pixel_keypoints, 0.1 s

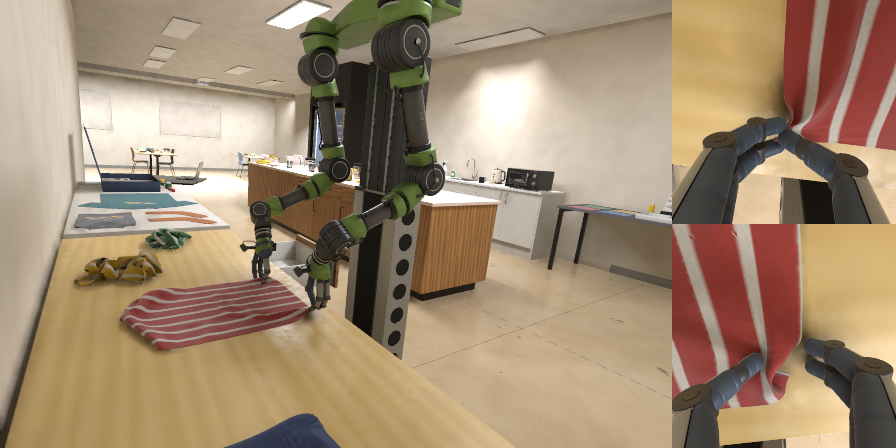R -275 195 1351, -13 97 19, -50 -23 83, 40, tips 0 -29 144, 12 27 146, -12 28 146. L -63 243 1104, -10 98 16, -56 -19 80, 0, tips 0 3 140, 12 -6 144, -12 -6 144. Base. Camera 1309, 7 -98 -21

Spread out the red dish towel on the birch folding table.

R428532499425580511424578489t500522492i500482495m500482495 L482562500t500484491i500515493m500514493 B500500500
